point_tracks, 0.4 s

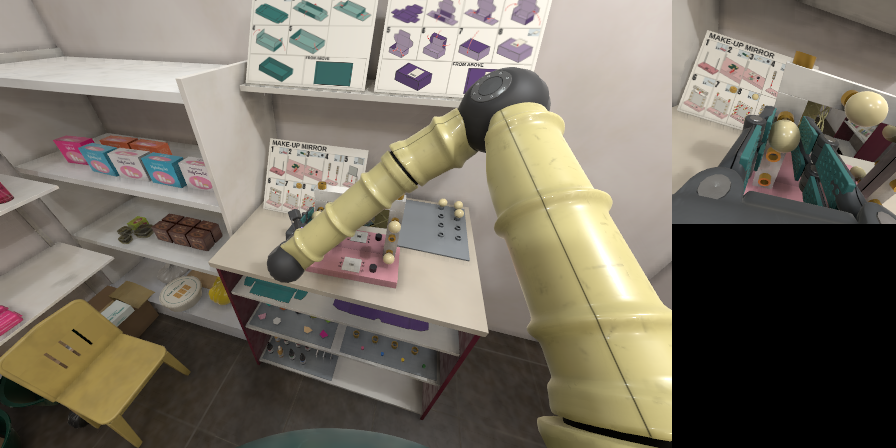R -56 -19 788, 24 -47 85, 97 15 -19, 32. Base. Camera 677, 0 -78 -63
0: (302.6, 237.1, 0.686)
1: (308.2, 215.4, 0.793)
2: (324.6, 218.0, 0.783)
base: (0.000, 0.000, 0.000)

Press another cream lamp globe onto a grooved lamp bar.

0: (302.9, 236.7, 0.688)
1: (313.4, 215.8, 0.792)
2: (319.9, 216.8, 0.788)
